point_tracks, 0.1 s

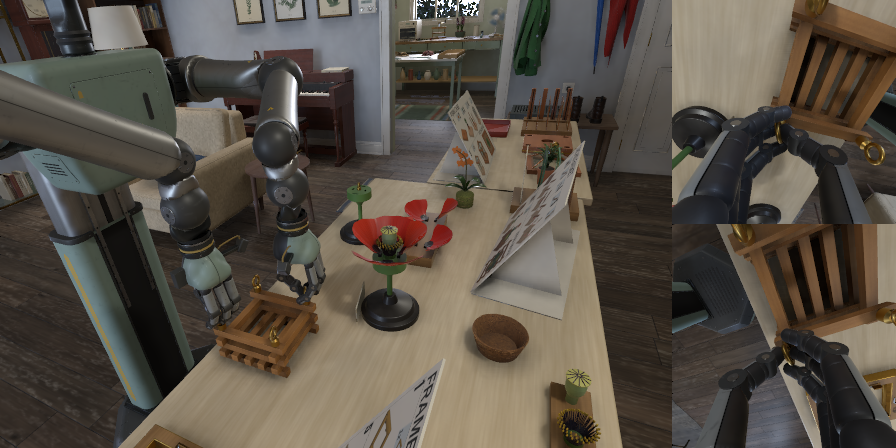R -231 174 758, 8 87 48, 77 25 -58, 4, tips 0 -7 145, 23 6 147, 0 14 147, -23 5 147. L -69 138 805, 7 87 48, -97 -5 24, 0, tips 0 2 142, 23 -1 144, 0 -13 146, -23 -1 144. Base. Camera 607, -7 -88 -48
0: (201.2, 261.6, 0.700)
1: (212.7, 310.1, 0.764)
2: (219.9, 314.8, 0.751)
3: (0.000, -0.007, 0.145)
4: (0.023, 0.006, 0.147)
5: (0.000, 0.014, 0.147)
6: (-0.023, 0.005, 0.147)
10: (294.5, 240.4, 0.747)
11: (297.0, 289.5, 0.807)
12: (306.2, 290.3, 0.802)
13: (0.000, 0.002, 0.142)
14: (0.023, -0.001, 0.144)
15: (0.000, -0.013, 0.146)
16: (-0.023, -0.001, 0.144)
base: (0.000, 0.000, 0.000)

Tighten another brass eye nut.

0: (200.8, 261.4, 0.700)
1: (213.6, 309.8, 0.765)
2: (218.3, 314.6, 0.751)
3: (0.000, 0.007, 0.137)
4: (0.023, 0.000, 0.143)
5: (0.000, 0.006, 0.144)
6: (-0.023, -0.002, 0.144)
10: (294.4, 240.4, 0.747)
11: (297.0, 289.5, 0.807)
12: (306.2, 290.3, 0.802)
13: (0.000, -0.008, 0.137)
14: (0.023, 0.002, 0.143)
15: (0.000, -0.005, 0.143)
16: (-0.023, 0.002, 0.143)
